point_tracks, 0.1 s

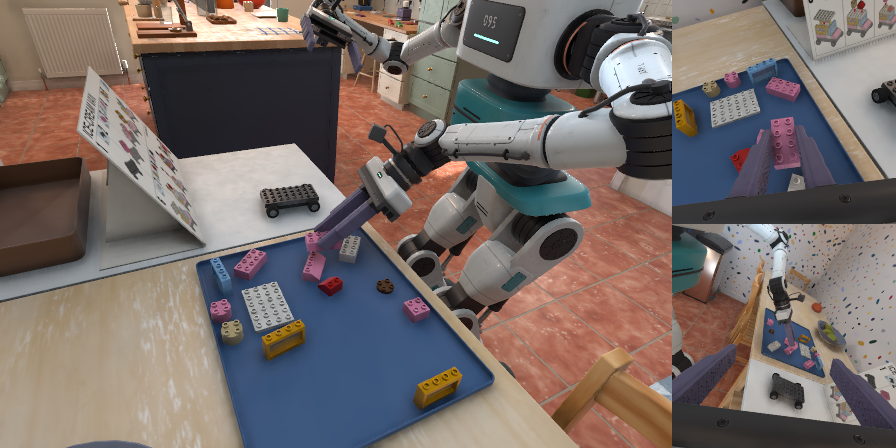R -2 -426 967, 15 80 -58, -85 -20 -49, 128. L -22 23 708, -74 62 25, -20 -57 80, 31. Camera 1233, 5 -82 -57
0: (327.8, 31.0, 1.038)
1: (358.2, 66.6, 1.004)
2: (308.6, 42.2, 0.931)
10: (372.9, 194.0, 0.678)
11: (320.8, 227.3, 0.728)
12: (325.5, 243.5, 0.688)

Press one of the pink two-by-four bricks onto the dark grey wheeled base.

0: (327.8, 31.1, 1.038)
1: (358.2, 66.6, 1.004)
2: (308.6, 42.2, 0.931)
10: (355.2, 180.9, 0.715)
11: (308.0, 218.6, 0.751)
12: (309.8, 224.4, 0.735)
